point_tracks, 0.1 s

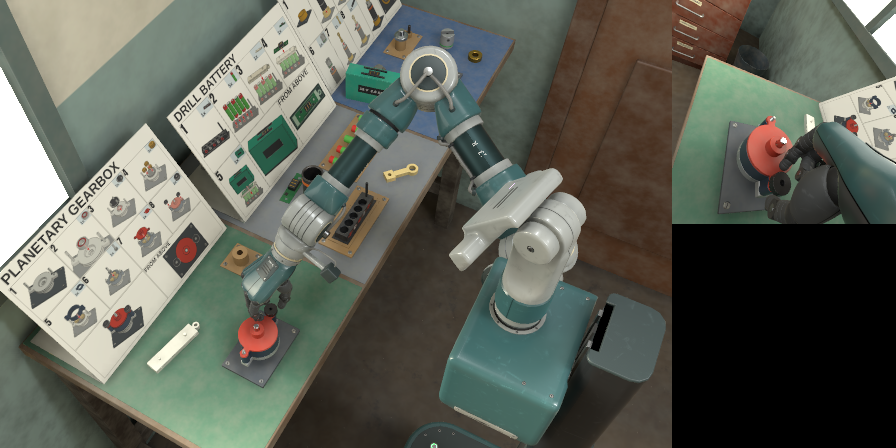R -126 165 1339, 1 59 81, -83 45 -32, 19, tips 15 23 124, 15 70 126, 7 44 74, -10 40 66, -21 39 59. Base. Camera 1265, -2 -59 -81
0: (263.8, 275.8, 1.242)
1: (278.2, 303.9, 1.345)
2: (260.9, 313.8, 1.333)
3: (0.015, 0.023, 0.124)
4: (0.015, 0.070, 0.126)
5: (0.007, 0.044, 0.074)
6: (-0.010, 0.040, 0.066)
7: (-0.021, 0.039, 0.059)
base: (0.000, 0.000, 0.000)

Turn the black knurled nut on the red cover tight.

0: (263.9, 275.3, 1.242)
1: (276.8, 304.3, 1.344)
2: (262.7, 312.4, 1.334)
3: (0.015, 0.028, 0.124)
4: (0.015, 0.064, 0.126)
5: (0.007, 0.043, 0.074)
7: (-0.021, 0.039, 0.060)
